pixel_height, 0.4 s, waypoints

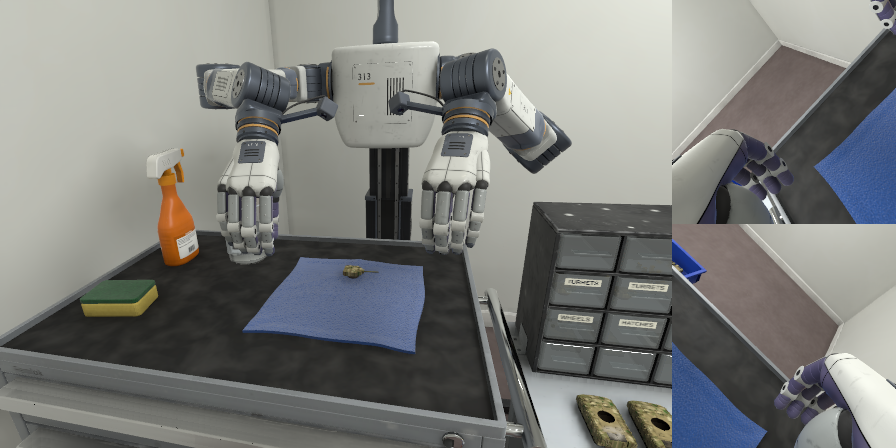R -104 202 497, 0 100 0, -5 0 -100, 38, tips 15 20 124, 21 73 125, 4 73 125, -12 74 122, -27 76 109. L 133 198 473, 1 100 0, 44 -1 90, 37, tips 15 -21 125, 21 -73 125, 4 -73 125, -12 -74 122, -28 -76 109. Base. Camera 331, -1 35 94, 100 4 0

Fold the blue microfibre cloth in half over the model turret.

R257293052500494500499t500500500i500500500m500500500r500500500l500500500 L399306054499507501501t500500500i500500500m500500500r500500500l500500500 B500500500
